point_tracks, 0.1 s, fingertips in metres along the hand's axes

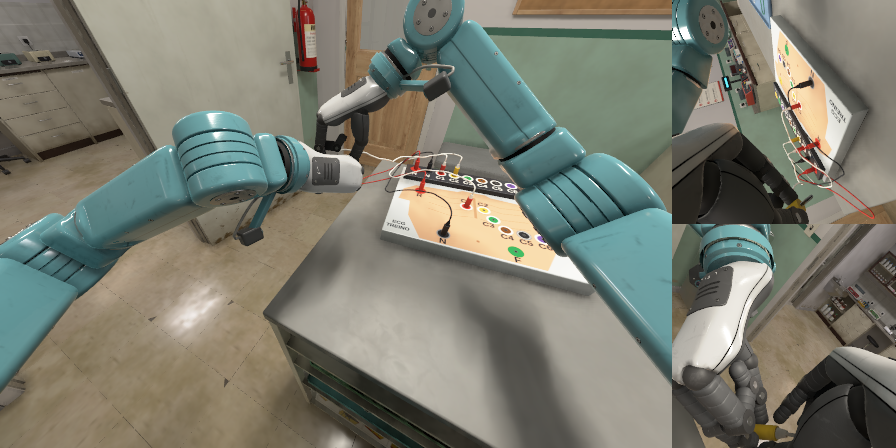R 3 -107 402, -8 73 67, -100 -10 -2, 10, tips 15 29 124, 16 65 125, 6 44 74. L 0 -84 401, 0 -22 98, -100 0 0, 0, tips 16 -36 124, 16 -58 126, 7 -45 62. Base. Head 0 43. Camera 390, 0 -73 -68
0: (343.8, 86.6, 0.321)
1: (344.9, 164.0, 0.402)
2: (328.1, 162.3, 0.402)
3 thumb: (0.015, 0.029, 0.124)
4 index: (0.016, 0.065, 0.125)
5 middle: (0.006, 0.044, 0.074)
10: (335.0, 177.6, 0.284)
11: (329.6, 176.3, 0.401)
12: (340.8, 176.3, 0.401)
13 thumb: (0.016, -0.036, 0.124)
14 index: (0.016, -0.058, 0.126)
15 middle: (0.007, -0.045, 0.062)
base: (0.000, 0.000, 0.000)
head: (0.001, 0.751)

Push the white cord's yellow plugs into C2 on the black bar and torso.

0: (344.1, 87.8, 0.322)
1: (345.2, 164.8, 0.403)
2: (328.5, 163.1, 0.403)
4 index: (0.015, 0.064, 0.125)
5 middle: (0.006, 0.043, 0.074)
10: (335.0, 177.7, 0.284)
11: (329.6, 176.3, 0.401)
12: (340.8, 176.3, 0.401)
13 thumb: (0.017, -0.046, 0.121)
14 index: (0.018, -0.048, 0.122)
head: (0.003, 0.749)
